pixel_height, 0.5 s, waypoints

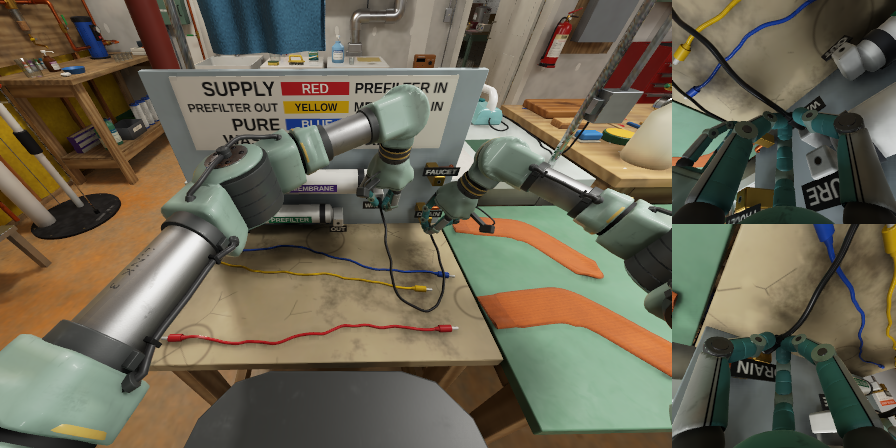R 240 448 498, -31 93 21, -94 -27 -19, 3, tips 0 -19 143, 4 1 146, -5 2 147. L 115 369 494, 3 97 25, -97 -3 23, 4, tips 0 20 144, 3 -2 146, -6 -2 148. Base. Head 0 41. Camera 528, 0 66 75, 100 0 0

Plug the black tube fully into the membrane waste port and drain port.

R425222080501500500552t500534477i456476443m544476441 L380199158501500500554t500463472i457525439m547525435 B500500500 E500500
